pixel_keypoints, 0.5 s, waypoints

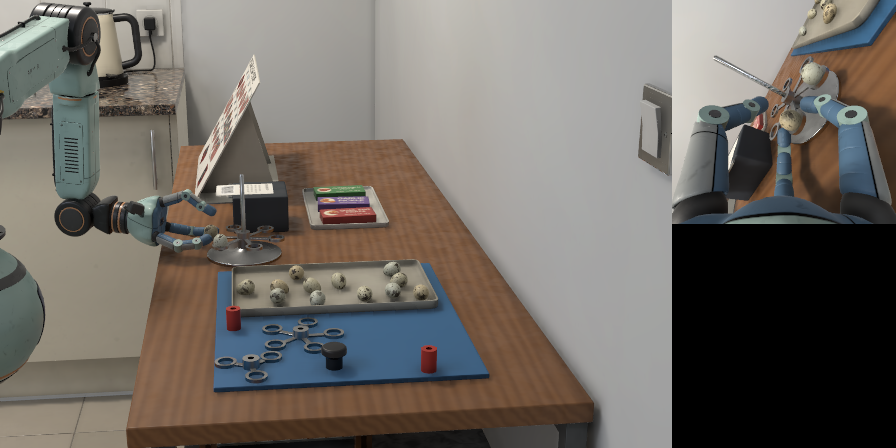R -239 5 1932, 99 10 -11, -7 96 28, 42, tips 0 -29 147, 25 15 146, -25 15 147. Base. Camera 637, -1 -95 -30

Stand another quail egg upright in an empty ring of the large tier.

R300514454366487476366539477t500500500i500500500m500500500 B500500500
